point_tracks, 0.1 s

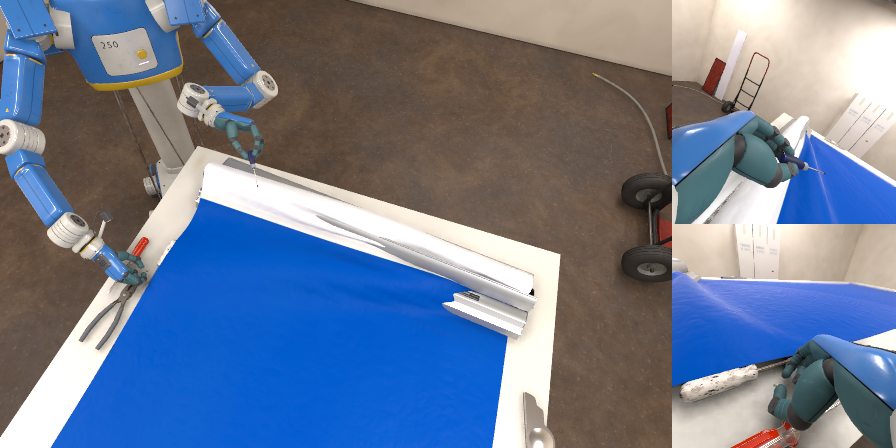R -542 134 1249, 49 23 84, 41 79 -46, 5, tips 18 32 107, 18 61 108, 6 44 74. L -231 -188 1180, 30 94 -16, -94 27 -20, 7, tips 15 -36 124, 22 -59 124, 7 -58 125. Base. Camera 1161, 4 -52 -85
0: (104.8, 263.9, 1.148)
1: (143.1, 266.7, 1.254)
2: (145.0, 274.1, 1.243)
3: (0.018, 0.032, 0.107)
4: (0.018, 0.061, 0.108)
5: (0.006, 0.044, 0.074)
10: (236.8, 112.9, 1.200)
11: (243.7, 154.3, 1.178)
12: (253.7, 151.9, 1.183)
13: (0.015, -0.036, 0.124)
14: (0.022, -0.059, 0.124)
15: (0.007, -0.058, 0.125)
base: (0.000, 0.000, 0.000)

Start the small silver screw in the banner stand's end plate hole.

0: (108.0, 264.7, 1.153)
1: (145.8, 267.1, 1.260)
2: (147.9, 274.3, 1.249)
3: (0.018, 0.033, 0.107)
10: (236.8, 112.9, 1.200)
11: (245.1, 153.9, 1.178)
12: (252.4, 152.2, 1.182)
13: (0.017, -0.055, 0.117)
14: (0.021, -0.047, 0.119)
15: (0.005, -0.050, 0.122)
